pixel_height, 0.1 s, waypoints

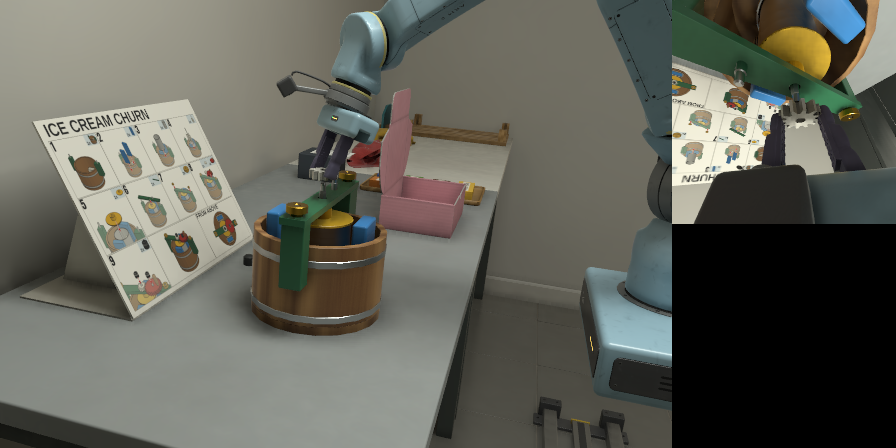R -10 187 937, -33 93 -17, 48 1 -88, 33. Base. Camera 407, 2 28 96, 100 -7 0

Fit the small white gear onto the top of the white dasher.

R319168215500500500490 B500500500
